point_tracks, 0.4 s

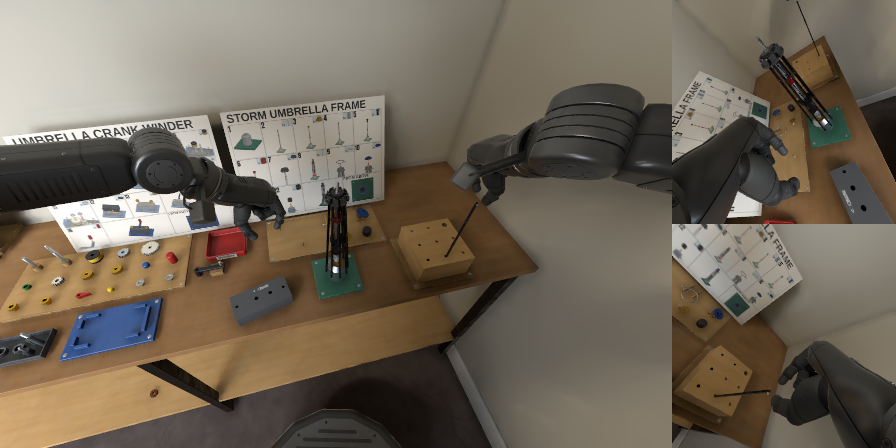R 257 -56 478, 29 54 79, -19 -78 60, 7, tips 15 31 124, 15 62 126, 6 44 74, -10 41 66, -21 39 59. L -141 10 543, 1 67 74, -83 41 -37, 20, tips 15 -22 124, 15 -71 125, 6 -44 75, -10 -41 66, -21 -39 59. Base. Head 1 44. Camera 593, 0 -67 -74
0: (492.3, 137.5, 0.383)
1: (484.8, 196.7, 0.470)
2: (477.0, 185.9, 0.486)
3: (0.015, 0.031, 0.124)
4: (0.015, 0.062, 0.126)
5: (0.006, 0.044, 0.074)
6: (-0.010, 0.041, 0.066)
7: (-0.021, 0.039, 0.059)
10: (250.0, 181.1, 0.454)
11: (254.8, 232.4, 0.536)
12: (273.6, 223.9, 0.550)
13: (0.015, -0.022, 0.124)
14: (0.015, -0.071, 0.125)
15: (0.006, -0.044, 0.075)
16: (-0.010, -0.041, 0.066)
17: (-0.021, -0.039, 0.059)
base: (0.000, 0.000, 0.000)
head: (0.019, 0.766)

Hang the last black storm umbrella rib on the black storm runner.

0: (487.6, 144.6, 0.392)
1: (481.5, 201.5, 0.479)
2: (473.9, 190.8, 0.495)
4: (0.015, 0.063, 0.126)
7: (-0.020, 0.038, 0.059)
10: (250.1, 181.1, 0.454)
11: (254.9, 232.3, 0.536)
12: (273.6, 223.8, 0.550)
13: (0.015, -0.021, 0.125)
15: (0.006, -0.043, 0.074)
16: (-0.010, -0.041, 0.067)
head: (0.017, 0.765)
